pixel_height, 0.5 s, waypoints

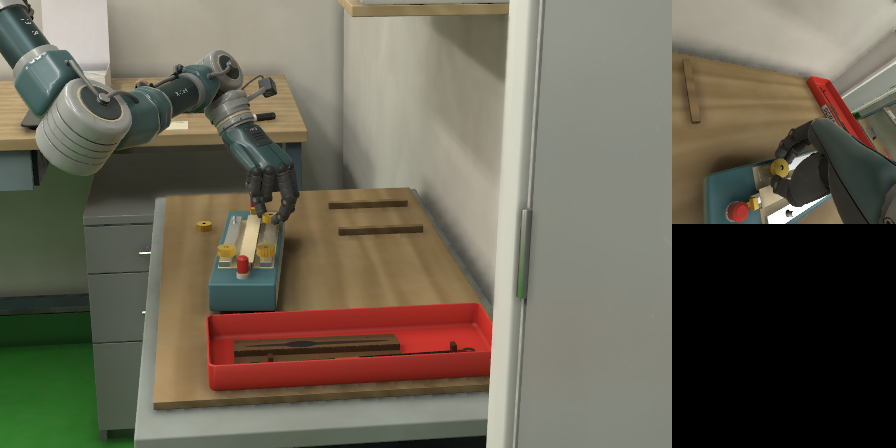R -98 540 1637, 0 100 1, 75 0 -66, 21, tips 14 29 124, 24 65 125, 6 65 125, -10 43 56, -22 42 51. Base. Camera 623, 0 32 95, 100 0 0

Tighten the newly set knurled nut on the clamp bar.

R269211083499498501512t501494500i500505500m500505500r500497506l501498504 B500500500
